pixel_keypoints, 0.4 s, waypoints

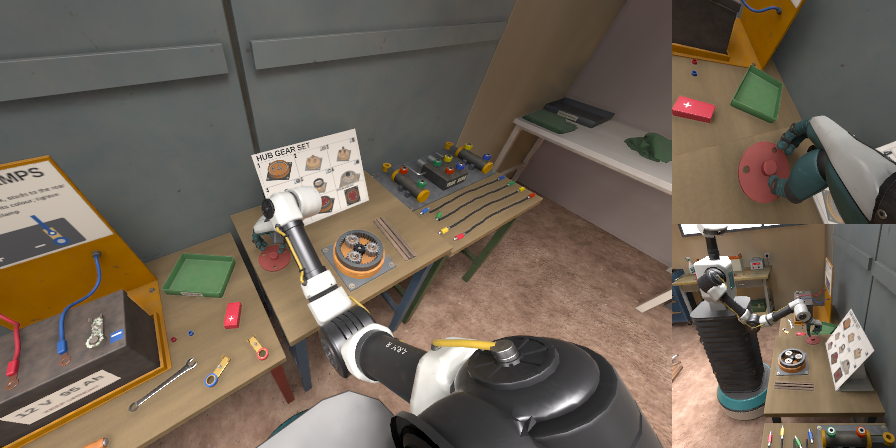R -189 69 749, -4 69 72, -95 -24 18, 39, tips 15 19 124, 24 73 125, 6 73 125, -10 40 66, -22 39 59. Base. Camera 648, 4 -69 -72

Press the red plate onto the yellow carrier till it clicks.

R432502528444545527430540523t500505500i500492500m500492500r500500500l500500500 B500500500
